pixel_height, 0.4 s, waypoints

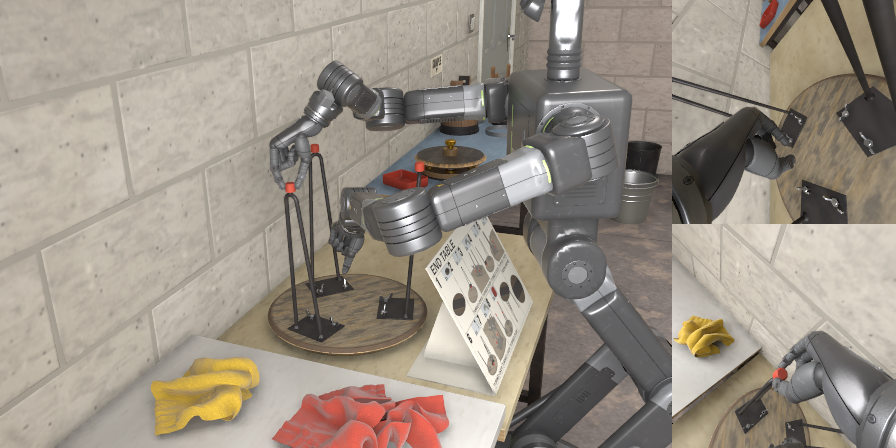R -111 429 1315, -2 99 -17, -100 -1 8, 6, tips 16 32 124, 16 61 126, 7 45 63, -10 43 56, -22 42 51. L -3 676 1441, -27 96 3, -7 1 -100, 7, tips 15 -31 124, 15 -62 125, 6 -43 75, -10 -40 66, -21 -39 59. Base. Camera 818, -2 37 93, 100 4 0

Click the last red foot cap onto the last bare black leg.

R289184385500500499494t505538480i507462478m500500501r500500500l500499501 L345264142500500500501t500500500i500499500m500500500r499500500l500500500 B500500500
